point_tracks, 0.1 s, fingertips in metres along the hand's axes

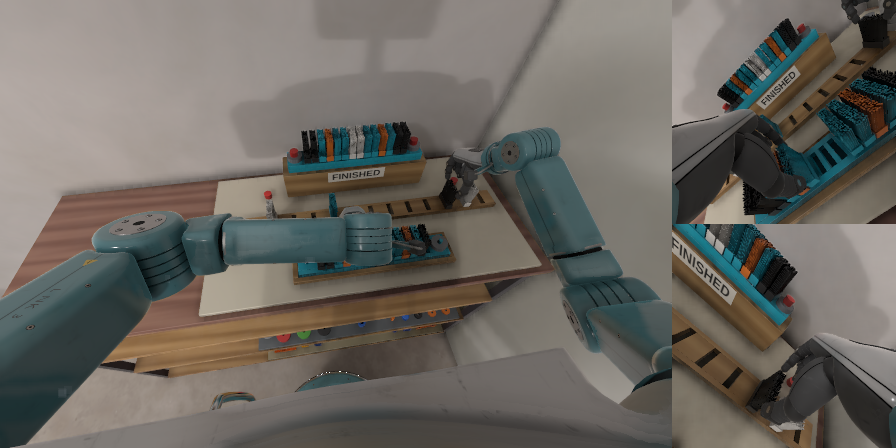R 307 -103 672, 0 57 82, -15 -81 57, 36, tips 15 11 125, 15 80 125, 6 44 74. L 41 43 575, 0 57 82, 17 81 -56, 31, tips 16 -14 124, 15 -76 125, 6 -45 63. Base. Camera 1370, 0 -57 -82
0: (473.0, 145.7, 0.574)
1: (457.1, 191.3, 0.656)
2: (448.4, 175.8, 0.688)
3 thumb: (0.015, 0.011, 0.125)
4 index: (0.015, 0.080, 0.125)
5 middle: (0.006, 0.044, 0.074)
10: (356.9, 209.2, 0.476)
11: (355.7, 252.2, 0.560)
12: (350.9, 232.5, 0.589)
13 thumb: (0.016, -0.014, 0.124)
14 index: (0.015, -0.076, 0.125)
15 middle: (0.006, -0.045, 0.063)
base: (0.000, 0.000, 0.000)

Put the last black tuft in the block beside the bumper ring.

0: (470.7, 150.0, 0.584)
1: (454.3, 192.7, 0.670)
2: (447.7, 180.5, 0.694)
3 thumb: (0.015, 0.020, 0.125)
4 index: (0.015, 0.075, 0.125)
10: (357.0, 209.2, 0.476)
11: (355.8, 252.5, 0.560)
12: (350.8, 232.3, 0.589)
14 index: (0.016, -0.078, 0.125)
